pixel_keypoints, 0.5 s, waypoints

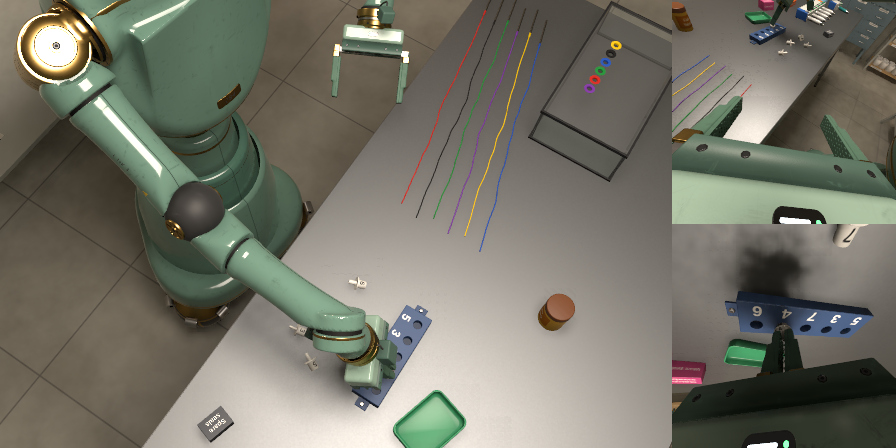R 88 248 1360, 40 44 80, 14 -90 42, 4. L 58 -243 1494, -10 99 7, -99 -10 2, 110. Camera 1376, 3 -42 -91

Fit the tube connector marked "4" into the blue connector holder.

R523683503550725504550708502 L537208500
